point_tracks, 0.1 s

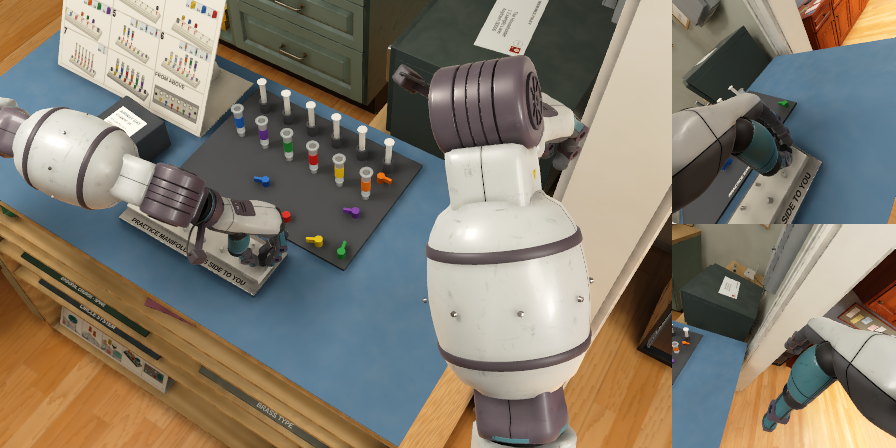R 210 -51 882, 2 57 82, 76 -54 36, 119, tips 21 -14 152, 30 130 154, 6 130 155. L -137 59 1345, 1 57 82, -91 34 -22, 6, tips 21 -44 152, 34 -72 154, 8 -69 154. Base. Camera 1189, -2 -57 -82
0: (531.9, 109.7, 0.783)
1: (471.2, 211.2, 0.857)
2: (550.2, 150.5, 0.907)
3: (0.021, -0.014, 0.152)
4: (0.030, 0.130, 0.154)
5: (0.006, 0.130, 0.155)
10: (253.3, 217.4, 1.247)
11: (253.1, 257.8, 1.343)
12: (266.4, 252.9, 1.348)
13: (0.021, -0.044, 0.152)
14: (0.034, -0.072, 0.154)
15: (0.008, -0.069, 0.154)
base: (0.000, 0.000, 0.000)

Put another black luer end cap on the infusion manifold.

0: (533.1, 110.1, 0.783)
1: (472.2, 211.6, 0.856)
2: (551.3, 151.0, 0.906)
10: (253.2, 216.4, 1.248)
11: (254.5, 255.4, 1.345)
12: (265.5, 254.5, 1.346)
13: (0.023, -0.059, 0.147)
14: (0.032, -0.061, 0.150)
15: (0.008, -0.065, 0.153)
